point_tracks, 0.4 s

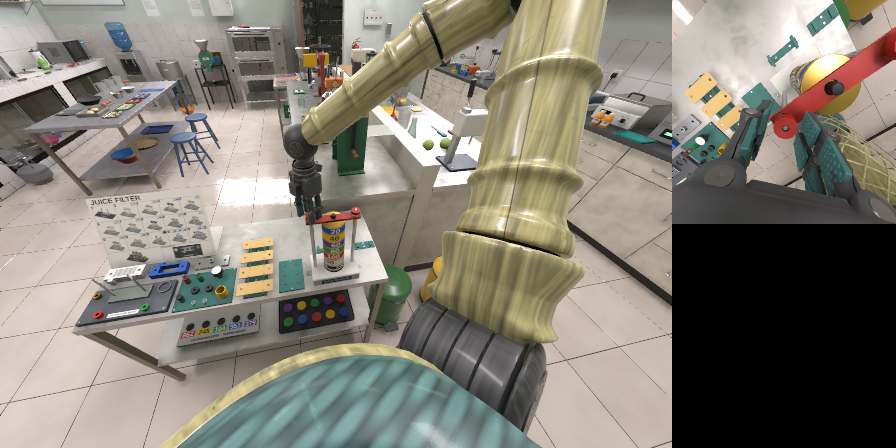R -85 -36 715, 1 72 70, 73 47 -49, 40. Base. Head -41 44. Camera 803, 0 -72 -70
0: (304.6, 179.7, 0.631)
1: (302.2, 207.6, 0.730)
2: (314.9, 216.0, 0.700)
base: (0.000, 0.000, 0.000)
head: (-0.711, 0.768)

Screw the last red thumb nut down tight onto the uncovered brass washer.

0: (304.5, 179.9, 0.631)
1: (298.7, 212.4, 0.713)
2: (317.7, 211.5, 0.716)
